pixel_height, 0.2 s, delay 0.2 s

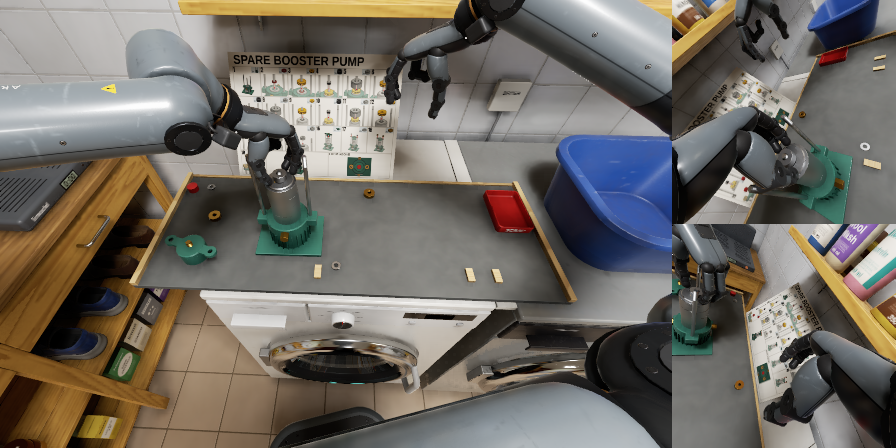R 140 271 498, 1 100 0, -74 1 68, 67, tips 16 5 124, 27 88 125, 6 89 125, -13 41 67. L -102 342 389, 0 100 -1, -68 -1 -73, 33, tips 17 -22 123, 26 -72 125, 6 -71 125, -13 -40 67. Base. Head -12 52. Camera 547, 0 78 62, 100 0 0

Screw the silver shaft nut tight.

R412101276500500500501t500499500i500500500m500500500r500500500 L279171205501420501498t501500500i499501500m500500501r500500500 B500500500
